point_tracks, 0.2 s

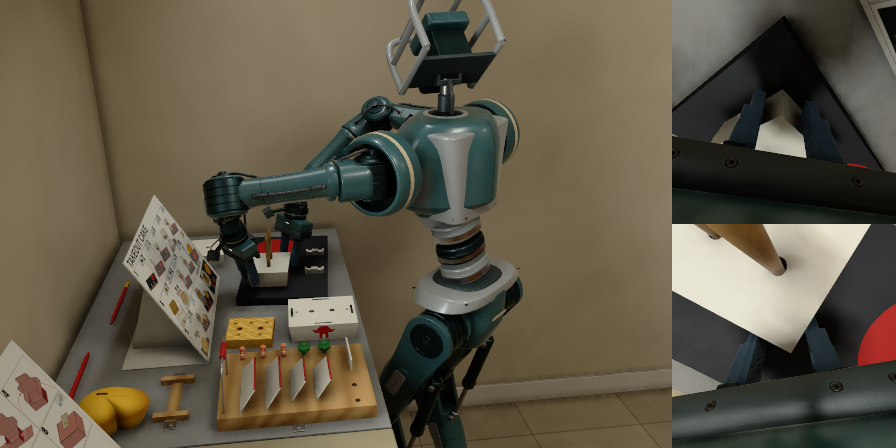R -134 98 1803, -16 96 21, -67 -26 70, 39. L -229 142 1702, 22 82 53, -66 -27 70, 37. Base. Camera 836, -2 -92 -38
0: (293.9, 216.8, 1.777)
1: (294.0, 261.0, 1.782)
2: (281.2, 254.7, 1.823)
10: (235.5, 239.7, 1.638)
11: (243.2, 272.6, 1.721)
12: (255.2, 279.6, 1.682)
base: (0.000, 0.000, 0.000)

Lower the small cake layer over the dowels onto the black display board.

0: (293.5, 216.8, 1.774)
1: (293.0, 261.0, 1.779)
2: (280.5, 254.9, 1.818)
10: (236.1, 239.1, 1.640)
11: (244.1, 271.7, 1.724)
12: (255.8, 278.6, 1.685)
